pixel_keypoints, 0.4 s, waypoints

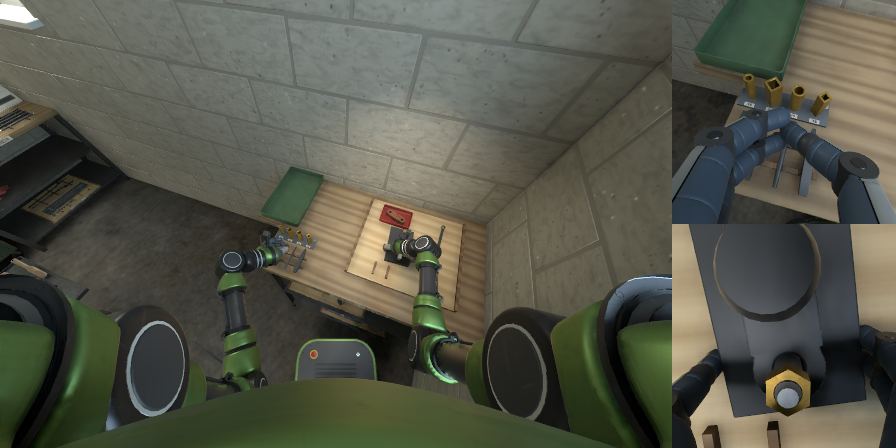R 278 134 1017, 9 31 95, 93 31 -19, 104, tips 0 -56 146, 12 64 146, -12 66 145. L -218 73 874, 13 -27 95, 98 15 -9, 0, tips 0 5 145, 12 -4 146, -12 -5 146. Base. Head 0 58. Camera 967, 0 -53 -85

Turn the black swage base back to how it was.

R552528510537532506559542511t500530499i500465501m500460501 L430545501447527500439526501t500500500i500500500m500502499 B500500500 E500498
